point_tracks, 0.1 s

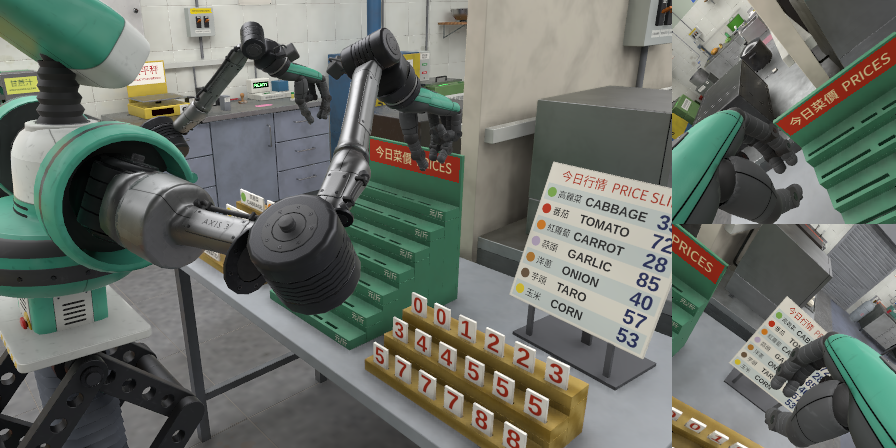R 152 -107 912, 19 87 46, 75 -43 50, 18, tips 15 31 125, 24 63 125, 6 64 125, -10 40 66, -22 39 60. L -46 -247 1280, 19 87 46, -75 43 -50, 18, tips 15 -30 124, 24 -63 125, 7 -63 125, -10 -40 66, -21 -39 60. Base. Camera 662, -3 -94 -35
0: (419.5, 83.9, 0.856)
1: (420.9, 161.0, 0.902)
2: (436.3, 152.3, 0.921)
3: (0.015, 0.031, 0.125)
4: (0.024, 0.063, 0.125)
5: (0.006, 0.064, 0.125)
6: (-0.010, 0.040, 0.066)
7: (-0.022, 0.039, 0.060)
10: (303.4, 61.6, 1.224)
11: (308.4, 117.1, 1.270)
12: (321.0, 111.6, 1.289)
13: (0.015, -0.030, 0.124)
14: (0.024, -0.063, 0.125)
15: (0.007, -0.063, 0.125)
16: (-0.010, -0.040, 0.066)
17: (-0.021, -0.039, 0.060)
base: (0.000, 0.000, 0.000)

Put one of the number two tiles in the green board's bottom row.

0: (420.0, 84.1, 0.856)
1: (421.3, 161.2, 0.902)
2: (436.7, 152.5, 0.921)
4: (0.023, 0.063, 0.126)
5: (0.006, 0.063, 0.125)
7: (-0.021, 0.039, 0.060)
10: (303.9, 62.6, 1.227)
11: (308.8, 118.0, 1.273)
12: (321.4, 112.4, 1.292)
13: (0.015, -0.031, 0.124)
14: (0.024, -0.063, 0.126)
15: (0.007, -0.063, 0.126)
17: (-0.021, -0.039, 0.059)
